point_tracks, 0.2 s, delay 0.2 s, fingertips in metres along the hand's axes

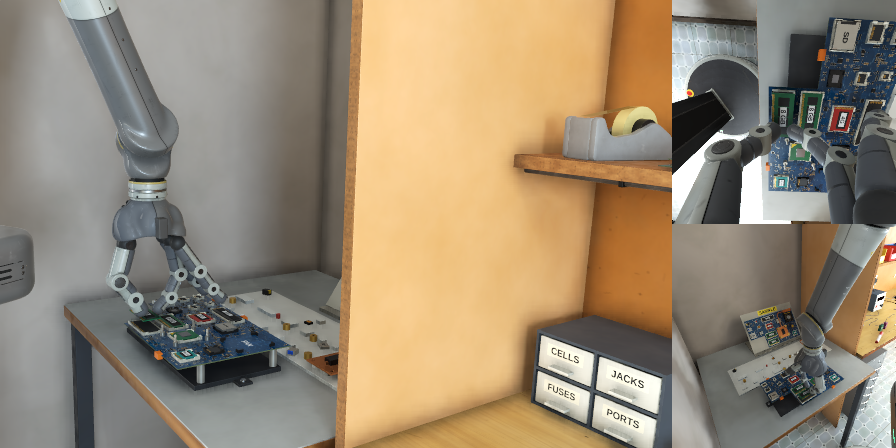R -308 130 1133, -3 98 18, 82 -8 57, 7, tips 0 -16 176, 30 111 168, 0 14 178, -30 113 167. Base. Camera 437, 4 -98 -18
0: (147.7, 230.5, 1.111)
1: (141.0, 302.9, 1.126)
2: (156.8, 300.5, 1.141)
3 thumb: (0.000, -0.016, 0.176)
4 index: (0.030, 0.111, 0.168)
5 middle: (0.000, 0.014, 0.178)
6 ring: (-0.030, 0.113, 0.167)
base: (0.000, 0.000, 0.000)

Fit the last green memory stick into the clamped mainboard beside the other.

0: (148.4, 234.0, 1.111)
1: (143.6, 306.1, 1.127)
2: (155.4, 304.3, 1.139)
3 thumb: (0.000, -0.014, 0.175)
4 index: (0.030, 0.117, 0.163)
5 middle: (0.000, 0.009, 0.177)
6 ring: (-0.030, 0.117, 0.163)
